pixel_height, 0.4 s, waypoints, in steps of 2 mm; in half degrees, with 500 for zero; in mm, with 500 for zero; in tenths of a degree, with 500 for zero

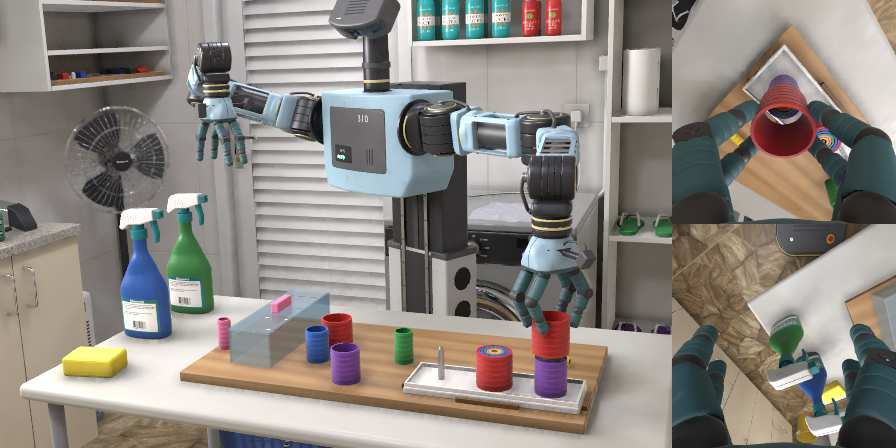R -269 246 1923, 0 100 0, 61 0 -79, 112, tips 19 -66 131, 19 66 131, -19 66 131, -19 -66 131. L 313 434 1262, 0 100 1, -92 0 -39, 40, tips 19 27 131, 19 -29 131, -19 -29 131, -19 28 131. Base. Camera 1414, -1 21 98, 100 4 0

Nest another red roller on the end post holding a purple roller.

R220156584 L550324486499501500485t500491498i500517496m500517496r500484496
